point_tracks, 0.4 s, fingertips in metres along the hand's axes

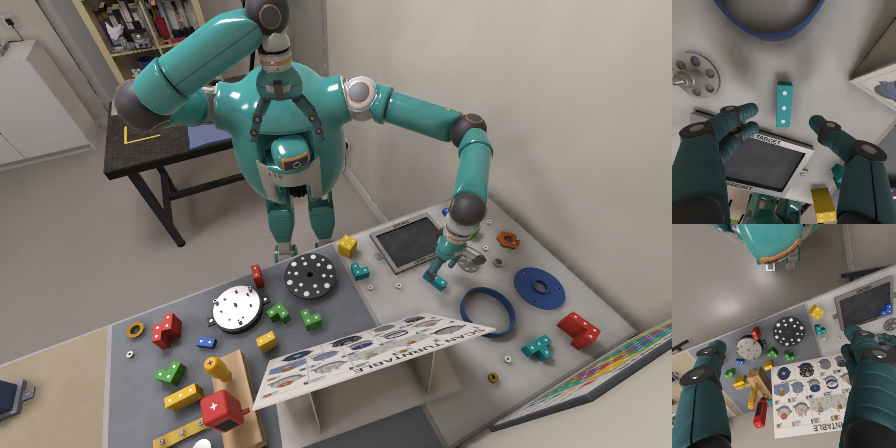R -109 -203 679, 2 65 76, 100 -8 5, 126, tips 0 -75 146, 12 74 147, -12 74 147. L 284 122 821, 1 65 76, -74 52 -43, 56, tips 0 37 145, 12 -36 146, -12 -36 146. Base. Camera 787, -2 -64 -76
0: (278.0, 79.2, 0.587)
1: (253.8, 135.2, 0.675)
2: (318.9, 131.0, 0.682)
3 thumb: (0.000, -0.075, 0.146)
4 index: (0.012, 0.074, 0.147)
5 middle: (-0.012, 0.074, 0.147)
10: (451.7, 241.1, 0.731)
11: (430.9, 276.2, 0.805)
12: (447.5, 260.0, 0.838)
13 thumb: (0.000, 0.037, 0.145)
14 index: (0.012, -0.036, 0.146)
15 middle: (-0.012, -0.036, 0.146)
base: (0.000, 0.000, 0.000)

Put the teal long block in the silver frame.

0: (278.0, 79.3, 0.587)
1: (253.8, 135.2, 0.675)
2: (318.9, 131.0, 0.682)
10: (448.4, 248.6, 0.753)
11: (431.2, 279.1, 0.833)
12: (442.3, 268.1, 0.855)
13 thumb: (0.000, 0.025, 0.145)
14 index: (0.012, -0.024, 0.146)
15 middle: (-0.012, -0.024, 0.146)
